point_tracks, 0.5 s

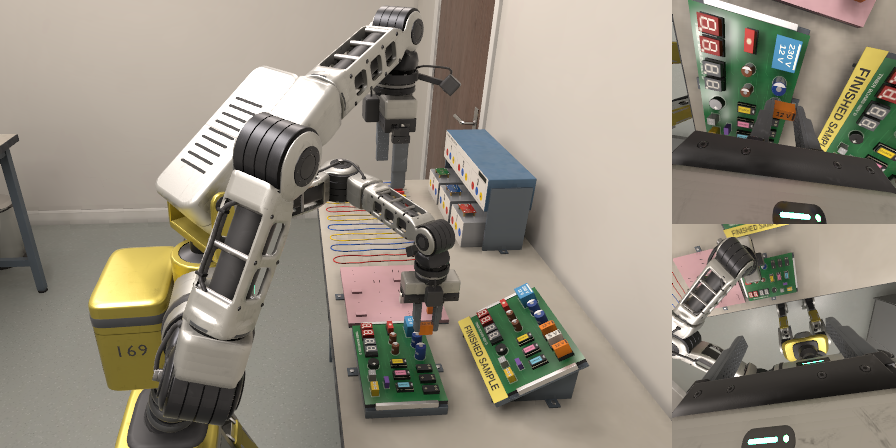R 86 -93 877, -1 89 46, 12 46 -88, 110. L 188 211 1144, -1 89 46, 100 -3 7, 28. Base. Camera 793, 1 -89 -46
0: (392.8, 90.3, 0.822)
1: (380.6, 151.3, 0.934)
2: (397.5, 180.7, 0.819)
10: (429.8, 275.3, 1.088)
11: (436.0, 323.0, 1.146)
12: (413.7, 324.1, 1.142)
base: (0.000, 0.000, 0.000)

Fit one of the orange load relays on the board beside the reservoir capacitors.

0: (393.0, 89.8, 0.821)
1: (380.8, 150.9, 0.934)
2: (397.8, 180.3, 0.819)
10: (430.1, 300.2, 1.042)
11: (430.0, 349.2, 1.098)
12: (420.2, 349.7, 1.096)
